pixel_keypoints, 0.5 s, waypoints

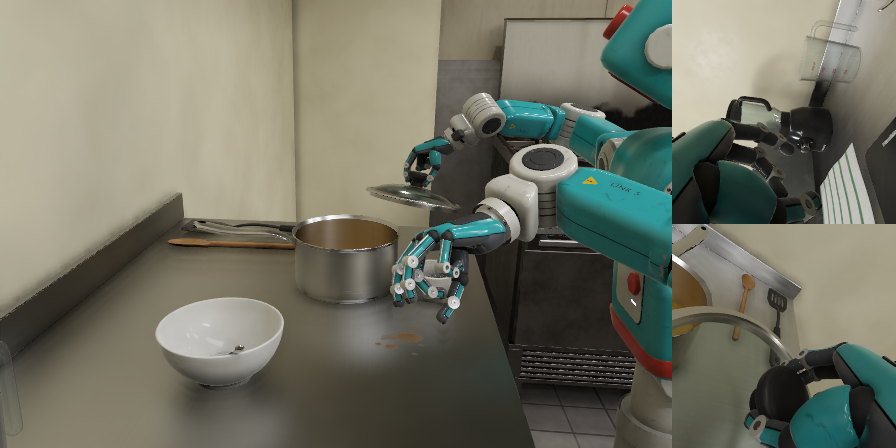R 150 -80 1049, -28 95 10, -85 -30 44, 20, tips 13 15 81, 15 47 82, 3 43 83, -6 28 37, -14 28 34. L 75 68 479, -29 92 -27, 90 36 24, 14, tips 10 -14 82, 14 -53 82, 4 -23 65, -8 -53 80, -12 -22 41. Camera 396, 0 -95 -31

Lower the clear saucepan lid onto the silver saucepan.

R568321435556426438543421431t501523492i500489497m501487494r500500500l500500500 L621430499602630498573613500t500500500i500500500m500500501l500500500
